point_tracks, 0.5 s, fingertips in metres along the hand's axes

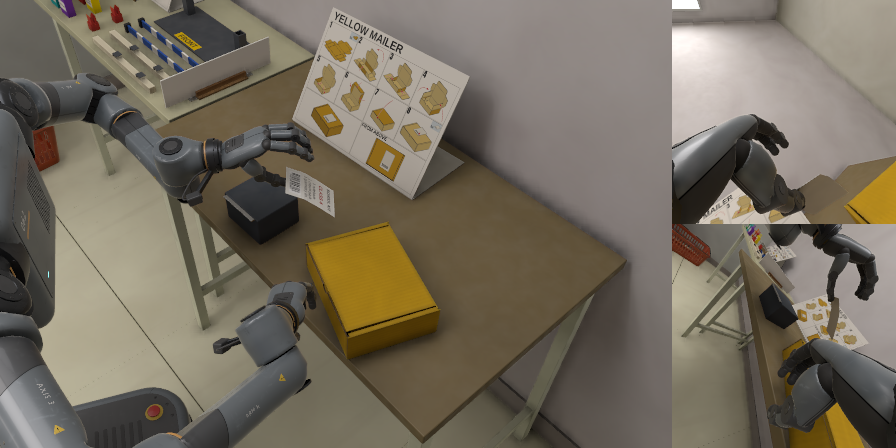R -75 177 1165, 24 52 82, 0 -85 53, 40, tips 17 19 123, 26 76 125, 6 75 125, -15 75 121. L -78 -107 1191, 83 33 45, -55 61 57, 64, tips 17 -6 123, 27 -86 125, 6 -86 124, -16 -86 121. Base. Camera 1833, 0 -69 -72
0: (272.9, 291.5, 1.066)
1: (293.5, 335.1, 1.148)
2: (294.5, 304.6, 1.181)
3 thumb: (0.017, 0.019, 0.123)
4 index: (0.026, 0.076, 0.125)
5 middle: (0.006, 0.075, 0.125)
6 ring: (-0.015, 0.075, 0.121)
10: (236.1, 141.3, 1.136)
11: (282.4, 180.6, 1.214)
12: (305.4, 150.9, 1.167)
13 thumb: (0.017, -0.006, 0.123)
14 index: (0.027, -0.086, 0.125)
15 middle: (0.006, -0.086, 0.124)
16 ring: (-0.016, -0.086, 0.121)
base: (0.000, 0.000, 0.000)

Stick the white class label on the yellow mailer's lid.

0: (322.7, 288.8, 0.991)
1: (331.6, 330.1, 1.082)
2: (332.4, 309.3, 1.102)
3 thumb: (0.018, 0.037, 0.120)
4 index: (0.025, 0.062, 0.122)
5 middle: (0.006, 0.067, 0.123)
6 ring: (-0.015, 0.072, 0.121)
10: (258.9, 163.5, 1.110)
11: (304.2, 199.6, 1.193)
12: (328.3, 168.3, 1.148)
13 thumb: (0.017, -0.006, 0.124)
16 ring: (-0.016, -0.087, 0.121)
